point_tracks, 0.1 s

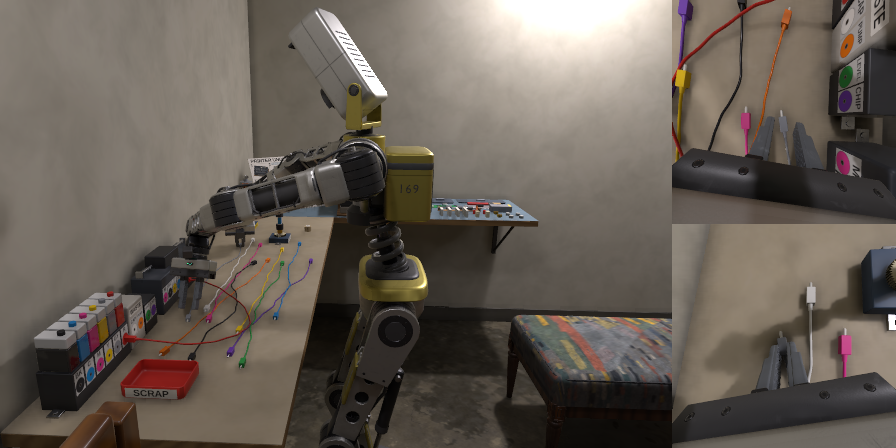R -379 77 1889, -12 68 72, 98 -5 21, 10. L -392 215 1270, -9 98 -17, -98 -5 19, 27. Base. Camera 579, 1 -97 -26
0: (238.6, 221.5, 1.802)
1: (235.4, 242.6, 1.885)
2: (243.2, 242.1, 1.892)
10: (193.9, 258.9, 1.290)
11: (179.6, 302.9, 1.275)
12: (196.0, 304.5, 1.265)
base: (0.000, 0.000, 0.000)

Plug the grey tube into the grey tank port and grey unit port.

0: (238.6, 221.5, 1.802)
1: (236.8, 242.4, 1.887)
2: (241.9, 242.1, 1.891)
10: (193.9, 264.1, 1.294)
11: (179.7, 308.1, 1.278)
12: (196.1, 309.6, 1.270)
